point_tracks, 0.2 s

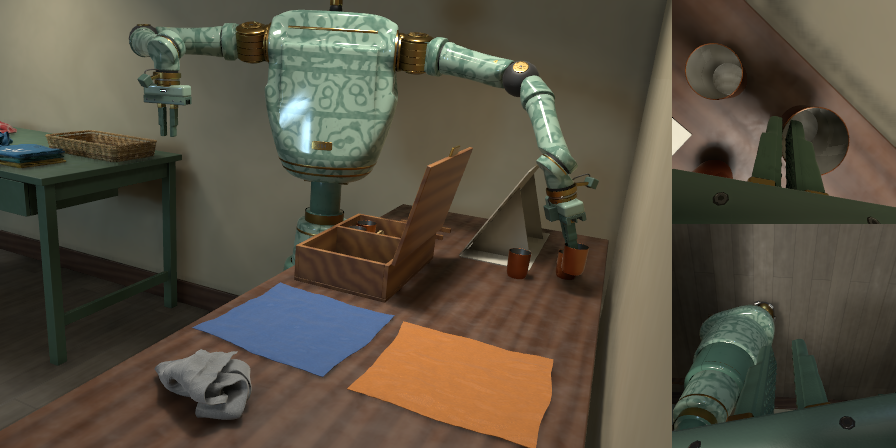R -439 -242 1516, -6 96 28, -98 -10 15, 16. L 577 50 1414, 28 92 28, 7 27 -96, 6. Base. Camera 516, 7 -96 -28
0: (166.4, 83.8, 1.482)
1: (174.0, 131.2, 1.513)
2: (161.1, 130.2, 1.518)
10: (562.2, 197.9, 1.381)
11: (572.9, 245.1, 1.402)
12: (568.0, 241.8, 1.427)
base: (0.000, 0.000, 0.000)

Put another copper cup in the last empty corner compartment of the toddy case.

0: (166.4, 83.8, 1.482)
1: (173.9, 131.3, 1.513)
2: (161.1, 130.2, 1.518)
10: (564.1, 178.2, 1.368)
11: (574.7, 226.1, 1.390)
12: (569.9, 223.2, 1.414)
